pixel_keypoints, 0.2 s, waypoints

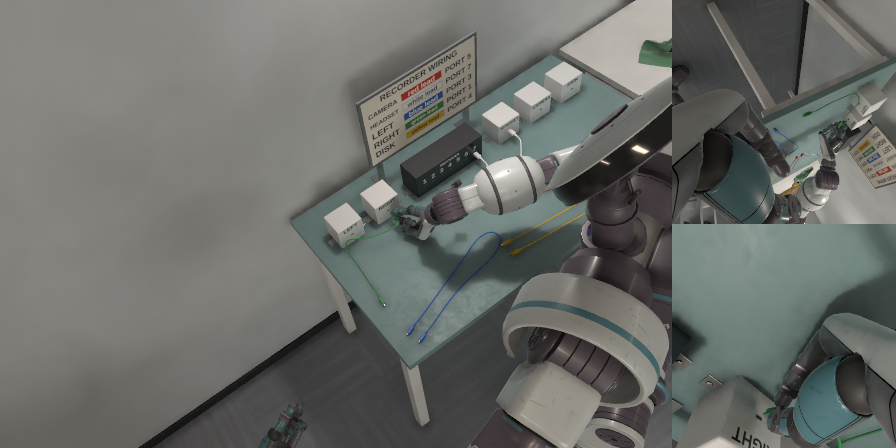R 193 -23 1891, -74 -23 63, 27 76 59, 0, tips 24 45 153, 25 69 155, 9 56 79. L -96 431 1411, 43 -90 5, -37 -22 -90, 11, tips 21 -36 153, 23 -80 155, 9 -54 93. Base. Camera 1560, -19 -59 -79

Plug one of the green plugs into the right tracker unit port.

R592501501559483502560490502t502513496i502486495m500500500 L436846500456776502461775498t500499500m500500500 B500500500
